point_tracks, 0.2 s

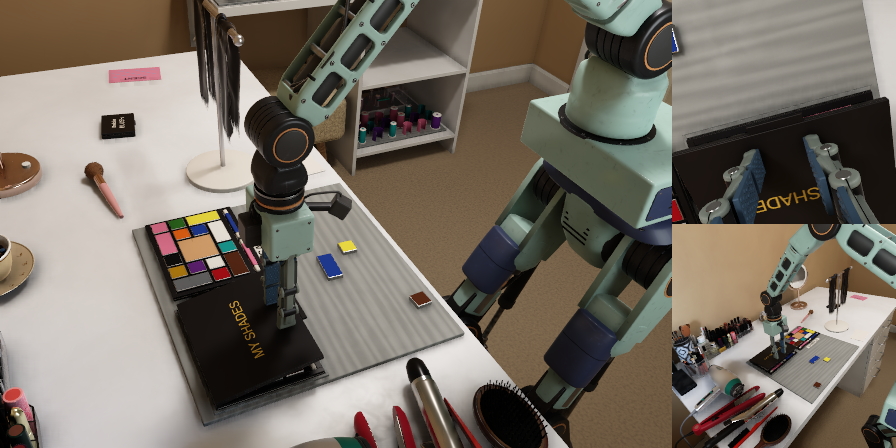R -82 113 934, -5 79 61, 43 57 -70, 40. Base. Camera 732, 5 -79 -61
0: (278.2, 236.8, 0.860)
1: (270.6, 288.2, 0.955)
2: (286.1, 315.6, 0.912)
base: (0.000, 0.000, 0.000)

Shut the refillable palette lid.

0: (278.5, 242.0, 0.867)
1: (271.3, 292.7, 0.962)
2: (286.7, 320.0, 0.919)
